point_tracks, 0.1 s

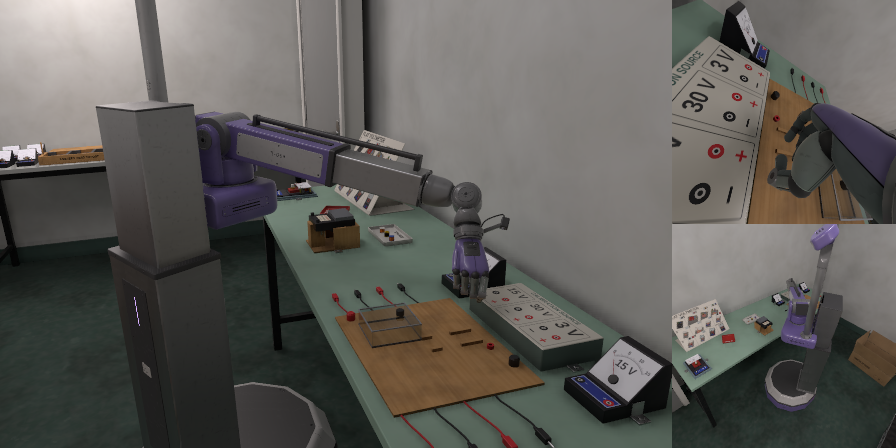R 312 169 1190, 4 95 32, -10 32 -94, 7, tips 17 29 104, 18 66 105, 6 36 87, -9 31 78, -19 33 70. Base. Camera 606, -4 -95 -31
0: (478.0, 248.9, 1.152)
1: (474.5, 296.5, 1.202)
2: (476.3, 302.1, 1.177)
3: (0.017, 0.029, 0.104)
4: (0.018, 0.066, 0.105)
5: (0.006, 0.036, 0.087)
6: (-0.009, 0.031, 0.078)
7: (-0.019, 0.033, 0.070)
base: (0.000, 0.000, 0.000)

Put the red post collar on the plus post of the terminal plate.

0: (487.2, 266.0, 1.101)
1: (484.2, 315.3, 1.151)
2: (484.0, 321.2, 1.126)
7: (-0.018, 0.033, 0.070)
